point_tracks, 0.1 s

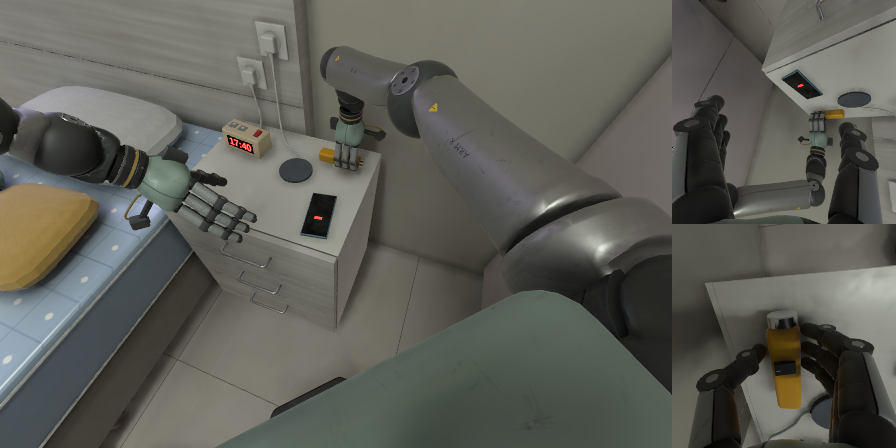R 44 -197 880, 4 53 85, -35 80 -49, 39, tips 0 -29 145, 23 27 147, 0 27 147, -23 27 147. L -197 -41 540, 63 25 74, -49 -61 63, 126, tips 0 76 145, 23 -74 147, 0 -74 147, -23 -74 147. Camera 1239, 0 -59 -81
0: (350.0, 124.9, 0.778)
1: (352.9, 150.8, 0.894)
2: (346.5, 164.3, 0.866)
3: (0.000, -0.029, 0.145)
4: (0.023, 0.027, 0.147)
5: (0.000, 0.027, 0.147)
6: (-0.023, 0.027, 0.147)
10: (158.2, 177.0, 0.451)
11: (218.6, 180.4, 0.585)
12: (239.4, 225.3, 0.494)
13: (0.000, 0.076, 0.145)
14: (0.023, -0.074, 0.147)
15: (0.000, -0.074, 0.147)
16: (-0.023, -0.074, 0.147)

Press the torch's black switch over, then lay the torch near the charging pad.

0: (350.1, 125.2, 0.778)
1: (351.8, 153.3, 0.889)
2: (347.7, 162.0, 0.871)
3: (0.000, -0.021, 0.144)
4: (0.023, 0.021, 0.146)
5: (0.000, 0.021, 0.146)
6: (-0.023, 0.021, 0.146)
10: (158.2, 177.4, 0.451)
11: (218.7, 180.6, 0.585)
12: (239.6, 225.7, 0.493)
